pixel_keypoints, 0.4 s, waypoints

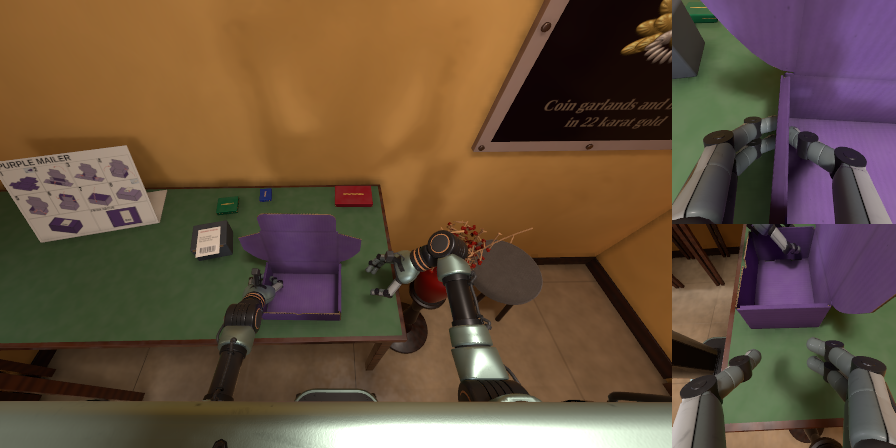R 111 164 748, -66 46 60, -1 -80 60, 50, tips 0 -34 146, 12 33 147, -12 33 147. L -221 181 844, 0 -20 98, 100 1 0, 3, tips 0 8 140, 12 -12 144, -12 -12 144. Base. Head 0 53. Camera 818, 0 -61 -79

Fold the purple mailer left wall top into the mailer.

R569559504537595507536567500t500500500i500500500m500500500 L424610524436585521432585521t500495499i500507499m500506499 B500500500
